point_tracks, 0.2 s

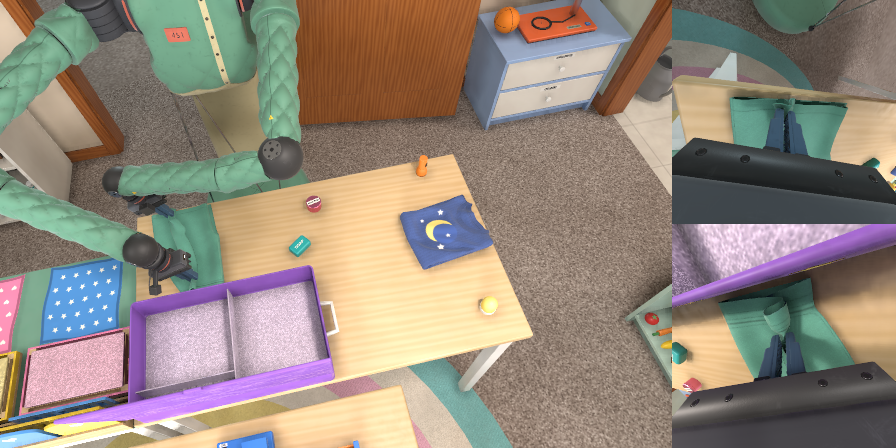R -427 156 1385, 38 42 82, -90 36 24, 8. L -540 -34 1508, 39 41 82, 90 -36 -24, 4. Base. Camera 2048, -5 -52 -85
0: (163.0, 261.3, 1.286)
1: (194.8, 274.0, 1.382)
2: (187.0, 277.1, 1.388)
10: (140.4, 195.2, 1.409)
11: (170.7, 211.0, 1.505)
12: (164.7, 213.7, 1.511)
base: (0.000, 0.000, 0.000)

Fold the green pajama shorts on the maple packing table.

0: (163.0, 261.5, 1.287)
1: (194.9, 274.1, 1.382)
2: (187.0, 277.2, 1.389)
10: (140.9, 195.4, 1.411)
11: (170.8, 211.5, 1.507)
12: (165.3, 213.9, 1.512)
